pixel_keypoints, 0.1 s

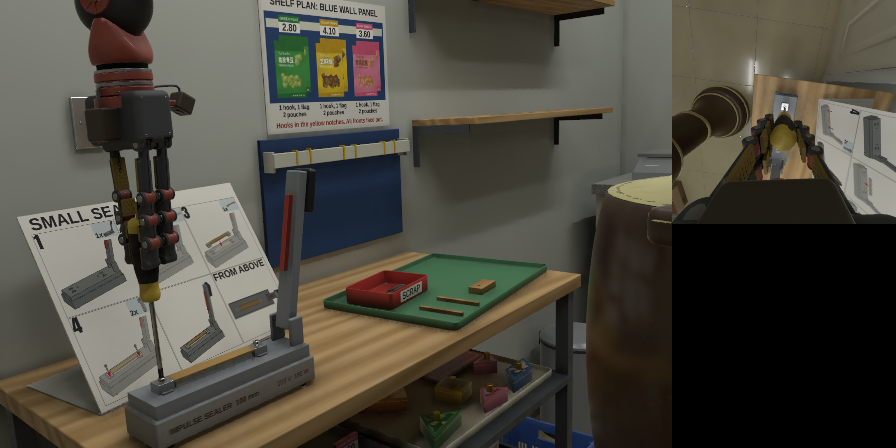R -226 27 743, 7 98 17, -84 -4 55, 32. Camera 380, -5 -98 -17

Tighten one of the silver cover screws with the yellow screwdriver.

R297384502312540495305531507
